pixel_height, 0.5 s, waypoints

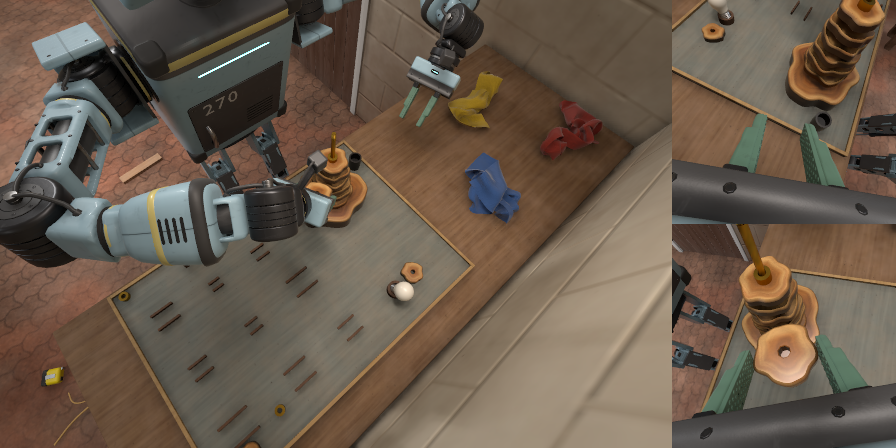R -20 564 317, 26 77 58, 91 -1 -40, 64. L 210 591 554, -40 71 -58, -83 0 56, 36. Base. Camera 794, 4 91 41, 100 -4 0

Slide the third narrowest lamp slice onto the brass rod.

R328133323509500496490 L411117203 B500500500
